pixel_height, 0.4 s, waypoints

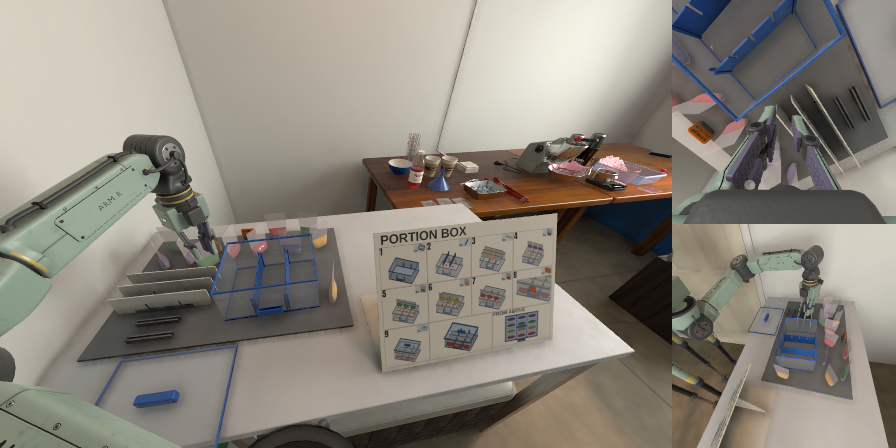R -336 391 413, 0 100 0, -48 0 -88, 20. Base. Camera 542, 0 60 80, 100 0 0

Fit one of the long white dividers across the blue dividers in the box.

R169249148501447501500 B500500500
